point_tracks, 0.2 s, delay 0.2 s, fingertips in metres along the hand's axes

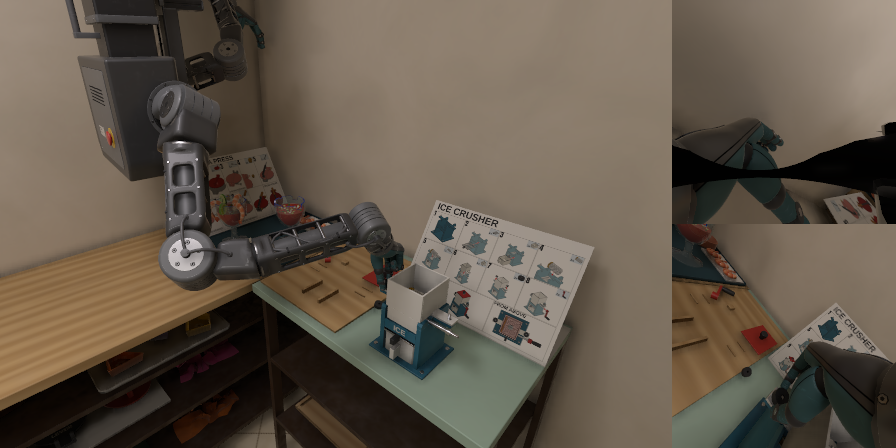R 124 141 966, 11 92 37, 46 -38 80, 14, tips 16 27 125, 15 67 126, 7 44 70, -10 41 62. L -339 -696 1516, 0 91 42, -77 27 -57, 96, tips 15 12 123, 21 -106 124, 4 -106 125, -13 -107 122. Base. Camera 1551, 0 -91 -42
0: (382.1, 235.7, 0.921)
1: (382.7, 283.1, 0.952)
2: (387.6, 276.4, 0.979)
3 thumb: (0.016, 0.027, 0.125)
4 index: (0.015, 0.067, 0.126)
5 middle: (0.007, 0.044, 0.070)
6 ring: (-0.010, 0.041, 0.062)
10: (245.0, 9.3, 1.466)
11: (234.3, 44.4, 1.483)
12: (261.1, 44.3, 1.550)
13 thumb: (0.015, 0.012, 0.123)
14 index: (0.021, -0.106, 0.124)
15 middle: (0.004, -0.106, 0.125)
16 ring: (-0.013, -0.107, 0.122)
base: (0.000, 0.000, 0.000)

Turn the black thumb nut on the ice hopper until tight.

0: (382.0, 235.7, 0.921)
1: (382.9, 282.7, 0.954)
2: (387.2, 276.9, 0.977)
3 thumb: (-0.001, 0.031, 0.124)
4 index: (0.031, 0.063, 0.125)
5 middle: (0.007, 0.044, 0.069)
6 ring: (-0.010, 0.041, 0.061)
